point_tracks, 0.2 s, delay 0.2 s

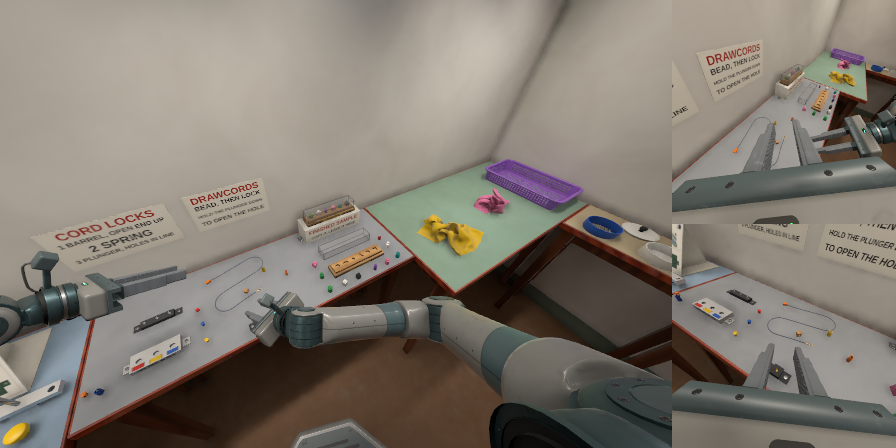R -241 256 675, -68 12 72, 56 -56 62, 36. L -397 122 555, 51 -10 85, 86 10 -50, 32. Base. Camera 731, 0 -74 -67
0: (274.4, 314.8, 0.589)
1: (247.5, 315.3, 0.658)
2: (262.0, 300.6, 0.693)
10: (107.9, 289.3, 0.452)
11: (180.0, 274.5, 0.542)
12: (169.4, 270.0, 0.568)
base: (0.000, 0.000, 0.000)

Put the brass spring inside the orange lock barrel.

0: (273.9, 315.0, 0.592)
1: (247.3, 315.5, 0.661)
2: (261.7, 300.8, 0.696)
10: (86.3, 304.5, 0.440)
11: (162.7, 289.2, 0.537)
12: (150.8, 285.1, 0.560)
base: (0.000, 0.000, -0.001)
